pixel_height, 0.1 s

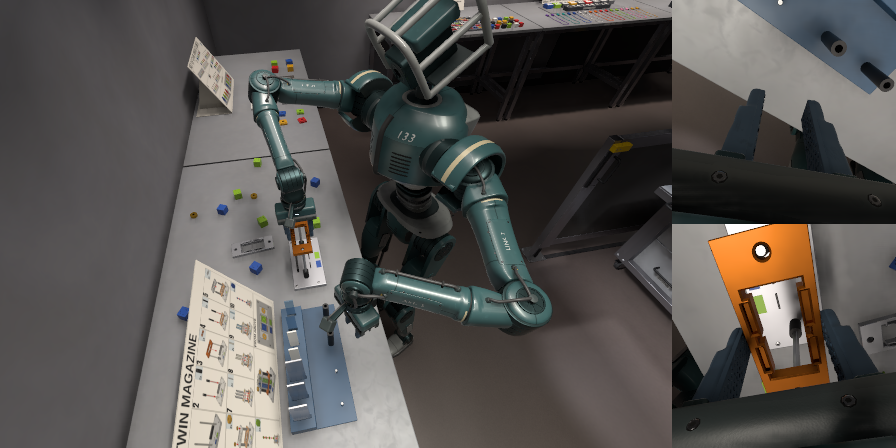R -120 760 649, 4 100 -3, -98 3 -19, 58. L 35 743 344, 0 100 0, -52 0 85, 32. Base. Camera 919, -1 74 67, 100 1 0

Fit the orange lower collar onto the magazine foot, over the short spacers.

R299234153500500500491 L354325176 B500500500
